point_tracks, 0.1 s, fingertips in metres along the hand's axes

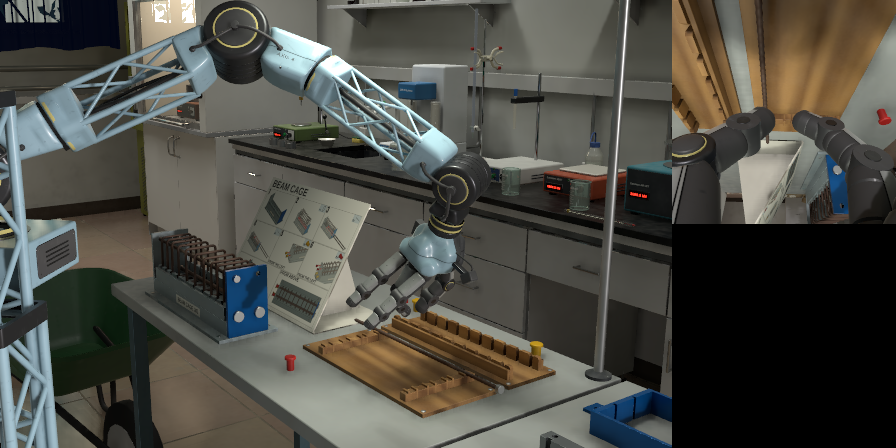R 147 151 1558, -24 81 54, -83 12 -54, 15, tips 0 -20 176, 30 124 157, 0 18 178, -30 124 157. Base. Camera 621, 0 -97 -23
0: (432.9, 253.0, 1.493)
1: (420.9, 302.0, 1.568)
2: (406.3, 305.2, 1.549)
3 thumb: (0.000, -0.020, 0.176)
4 index: (0.030, 0.124, 0.157)
5 middle: (0.000, 0.018, 0.178)
6 ring: (-0.030, 0.124, 0.157)
base: (0.000, 0.000, 0.000)

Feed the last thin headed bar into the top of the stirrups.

0: (452.1, 269.3, 1.491)
1: (440.1, 317.8, 1.565)
2: (425.6, 321.5, 1.546)
3 thumb: (0.000, -0.021, 0.176)
6 ring: (-0.030, 0.125, 0.157)
